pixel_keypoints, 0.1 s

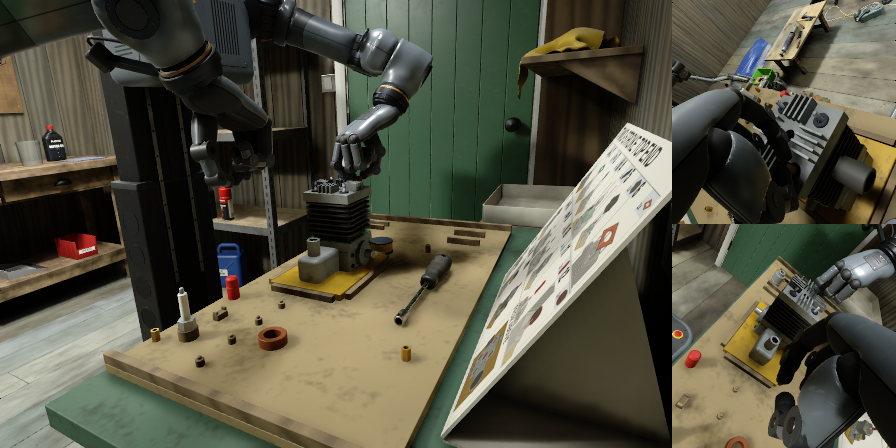R -127 -47 517, 5 96 26, 49 -25 83, 0, tips 17 34 107, 25 58 109, 6 44 75, -13 40 67. L 43 -80 751, 6 96 26, 87 -18 46, 0, tips 17 -36 107, 25 -57 109, 6 -44 64, -13 -42 57. Base. Camera 301, -5 -96 -26

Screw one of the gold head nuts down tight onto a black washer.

R388295499394445499405441499t500500500i500500499m500501500r500500499 L518333498526434492516435505t501496499i499505497m500500500r500499499 B500500500
